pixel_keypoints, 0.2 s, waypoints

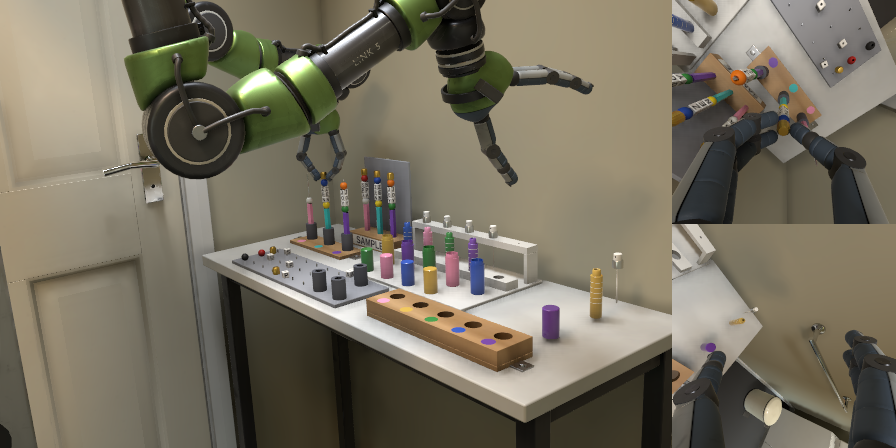R 274 -124 924, 81 45 38, 55 -80 -24, 126, tips 0 -75 146, 12 74 147, -12 74 147. L -28 -111 1511, 8 97 24, -98 3 19, 12, tips 0 15 146, 12 -15 147, -12 -14 146. Base. Camera 416, -7 -97 -24

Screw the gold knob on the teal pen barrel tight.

R638289500i500500500m500500500 L482339500477423497495420502t500500500i500500500m500499500 B500500500
